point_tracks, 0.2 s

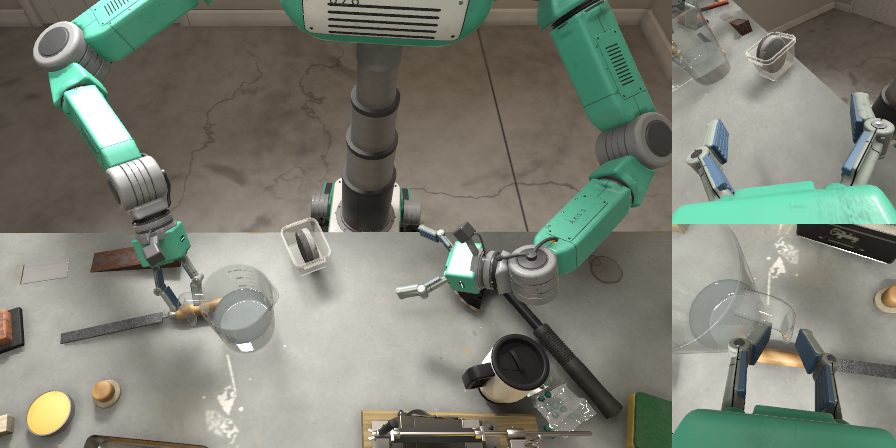R -261 133 862, 27 92 29, -96 26 9, 30. L 133 66 908, -84 -7 53, 38 -78 49, 116. Base. Camera 1794, 0 -54 -84
0: (158.7, 236.9, 0.827)
1: (198.2, 296.2, 0.859)
2: (171.4, 303.3, 0.864)
10: (472.7, 267.0, 0.844)
11: (418.6, 229.9, 0.941)
12: (396.0, 291.0, 0.874)
base: (0.000, 0.000, 0.000)

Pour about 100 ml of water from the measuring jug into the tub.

0: (159.3, 247.3, 0.832)
1: (198.7, 305.9, 0.864)
2: (172.0, 313.0, 0.868)
10: (472.8, 266.9, 0.844)
11: (418.6, 229.8, 0.941)
12: (396.0, 291.0, 0.874)
